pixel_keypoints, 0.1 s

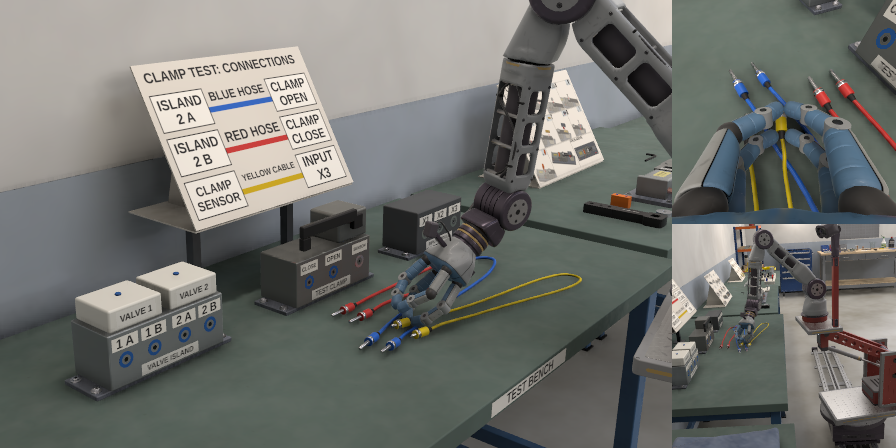R 122 147 1481, -68 72 -15, -47 -27 84, 0, tips 18 -7 146, 18 8 147, -18 8 147, -18 -15 146. Base. Camera 620, 1 -95 -31

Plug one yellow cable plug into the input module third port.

R615553501573632501567626501t500504500i500495500m500495500r500498501 B500500500
